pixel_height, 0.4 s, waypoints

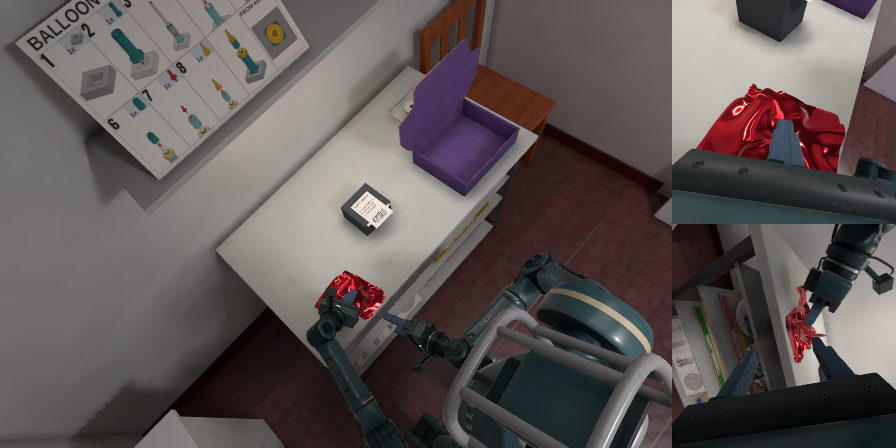R -76 1223 262, -79 38 48, -28 -92 27, 75. L -195 1228 358, 31 66 68, 91 0 -42, 0. Base. Camera 1247, -18 88 43, 98 20 0

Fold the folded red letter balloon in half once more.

R393323024 L361300016499513500501 B500500500
